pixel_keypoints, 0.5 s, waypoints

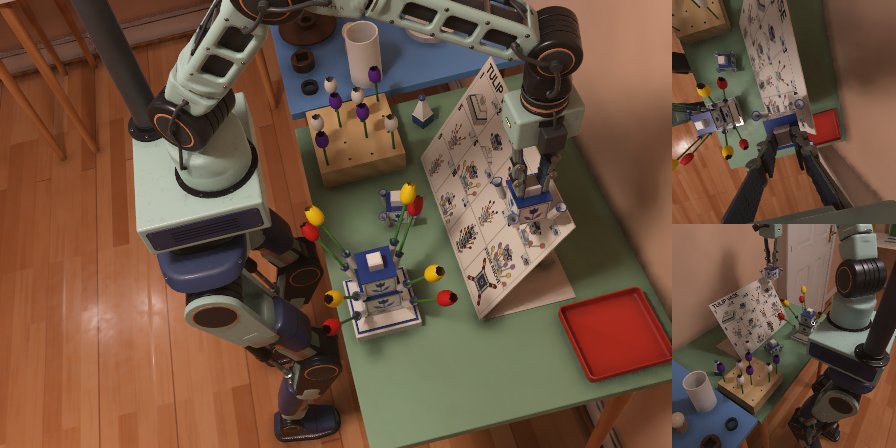R 304 -67 1106, 13 55 82, 97 -24 1, 25. Base. Camera 1212, -13 -56 -82

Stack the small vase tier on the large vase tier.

R691379487671459488695450489 B500500500
